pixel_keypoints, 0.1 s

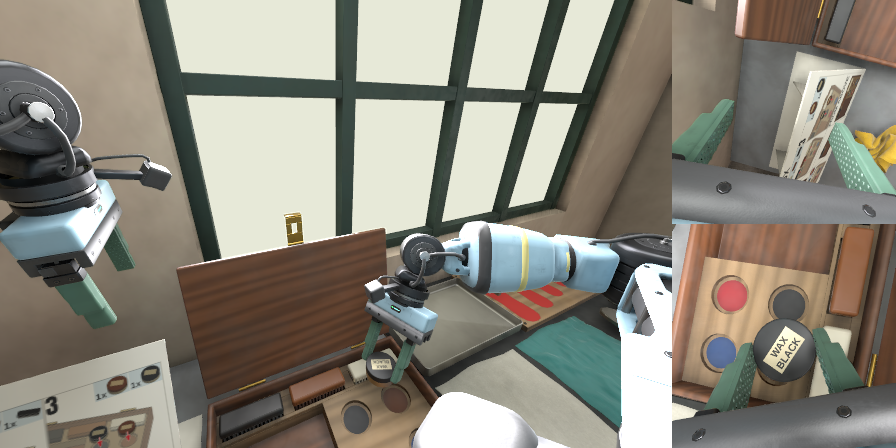R 82 248 448, -32 95 5, -72 -28 64, 52. L -283 79 318, -5 84 54, 39 51 -76, 88. Base. Head -44 24. Camera 543, 0 -91 -41

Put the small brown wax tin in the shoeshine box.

R551635456542751461514714451 L218468491256647484283556491 B500500500 E501500
